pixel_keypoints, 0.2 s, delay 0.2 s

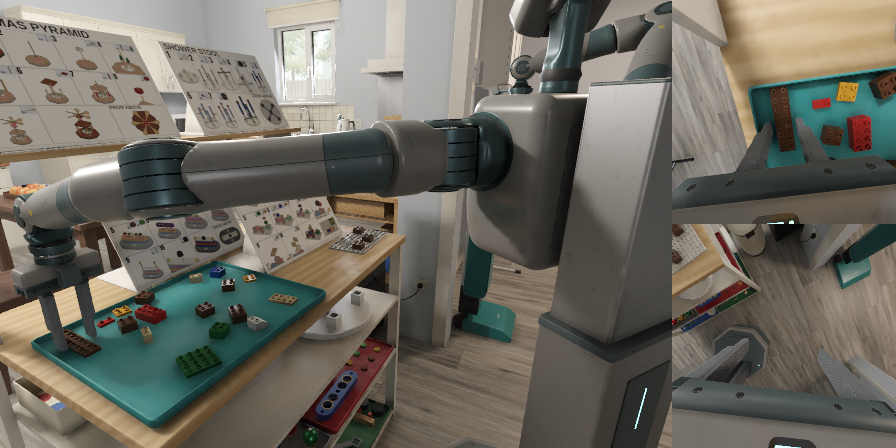R 582 -234 1243, 1 96 30, 91 -14 40, 128. L -518 224 753, 1 95 30, 51 -26 82, 44. Base. Camera 458, -1 -95 -30

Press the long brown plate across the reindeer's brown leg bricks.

R679336500658395500690391500 L228590503258659503225683503 B500500500
